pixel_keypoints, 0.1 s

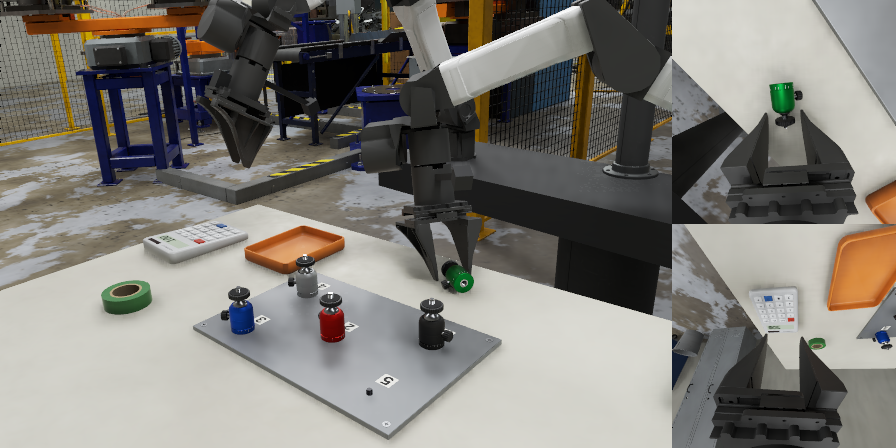R -152 -108 958, -38 92 6, 52 26 -82, 44. L 158 63 797, 11 99 8, -98 12 -17, 44. Camera 354, -5 -94 -34

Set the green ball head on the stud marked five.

R434299500400396500414406500 L605436500601569503625564497
